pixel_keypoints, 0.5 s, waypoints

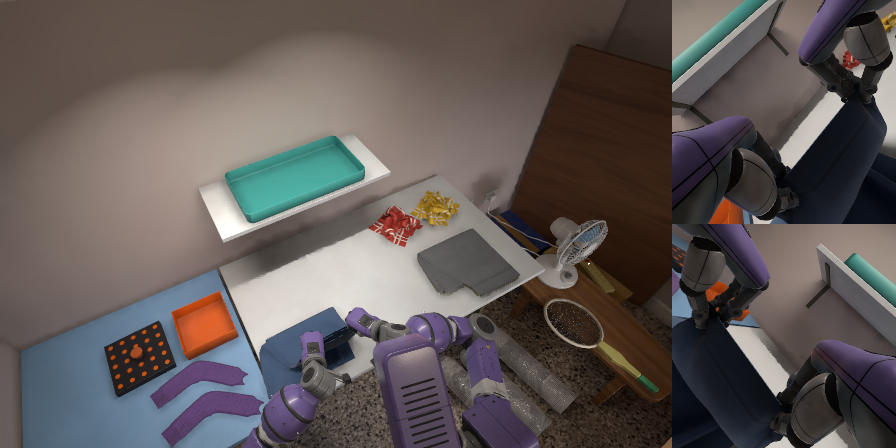R 52 328 1311, -14 37 92, -75 -65 15, 0, tips 16 37 123, 22 47 125, 4 45 124, -12 47 122. L -72 380 1269, -17 38 91, 9 92 -37, 0, tips 15 -36 125, 22 -51 126, 4 -50 127, -13 -47 122. Base. Camera 1329, -3 -67 -74

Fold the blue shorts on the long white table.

R528666511522675510517668510t504533482i496478488m501490494r500499500 L486697510481710509481694511t505459478i496526487m502515492r500500500
